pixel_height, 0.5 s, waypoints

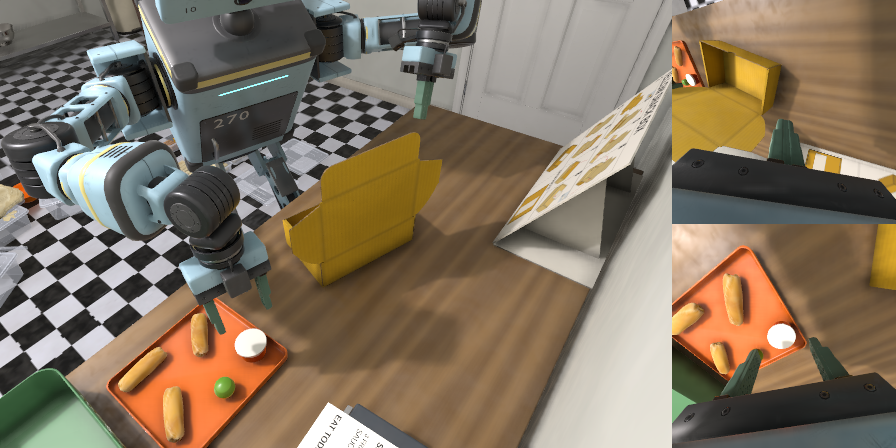R -164 545 383, 7 99 -10, 83 0 56, 68. L 157 441 791, -15 89 -43, 77 38 52, 0. Base. Camera 642, -3 69 73, 100 4 0

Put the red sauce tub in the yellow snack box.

R242317096499500500500 L419112201500500500500 B500500500
